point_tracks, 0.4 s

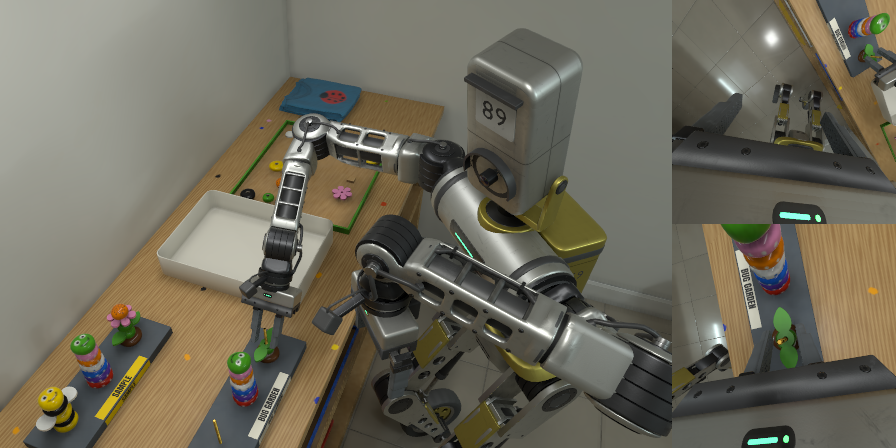R -148 239 1177, -18 95 25, -93 -25 25, 33. L 59 179 785, 0 73 69, -33 -65 69, 110. Base. Camera 1069, 1 -73 -69
0: (272.7, 284.6, 1.147)
1: (275.3, 341.6, 1.170)
2: (252.3, 334.0, 1.184)
10: (383.2, 297.1, 0.703)
11: (361.0, 316.4, 0.830)
12: (396.5, 392.3, 0.741)
base: (0.000, 0.000, 0.000)

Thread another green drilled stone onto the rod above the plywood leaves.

0: (269.7, 255.9, 1.125)
1: (272.5, 315.2, 1.148)
2: (246.6, 305.8, 1.165)
10: (383.3, 297.1, 0.703)
11: (361.1, 316.4, 0.830)
12: (396.6, 392.3, 0.741)
